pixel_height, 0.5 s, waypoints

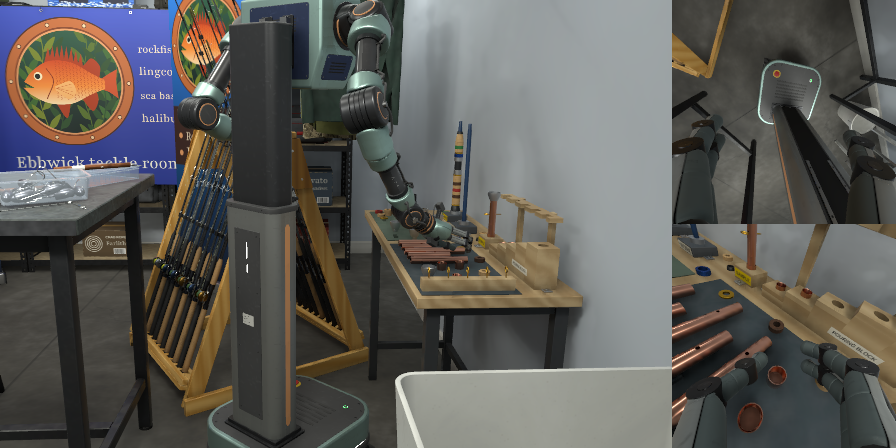R 361 428 1610, 71 52 47, 66 -28 -69, 36, tips 0 -27 145, 12 26 147, -12 26 147. L -192 381 1950, 9 97 -20, 85 -19 -50, 126, tips 0 75 145, 12 -74 147, -12 -74 147. Base. Camera 496, 0 22 97, 100 -1 0

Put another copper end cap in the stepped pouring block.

R458253044500500500499t500500500i500500500m500500500 L277204115500501500500 B500500500
